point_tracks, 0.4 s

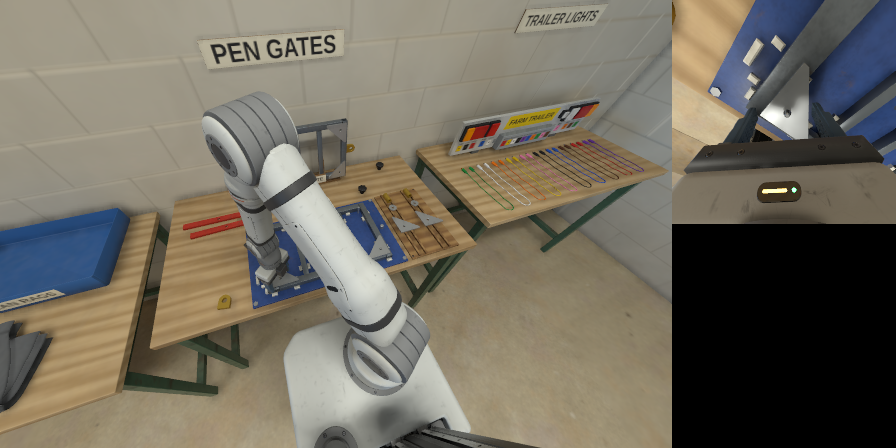R -202 193 794, 0 63 77, 45 -69 57, 79. Base. Camera 776, 0 -63 -78
0: (270.4, 260.5, 0.701)
1: (269.4, 289.5, 0.766)
2: (285.9, 266.4, 0.821)
base: (0.000, 0.000, 0.000)

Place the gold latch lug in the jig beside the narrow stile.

0: (264.7, 257.2, 0.677)
1: (263.5, 287.0, 0.743)
2: (282.2, 264.2, 0.797)
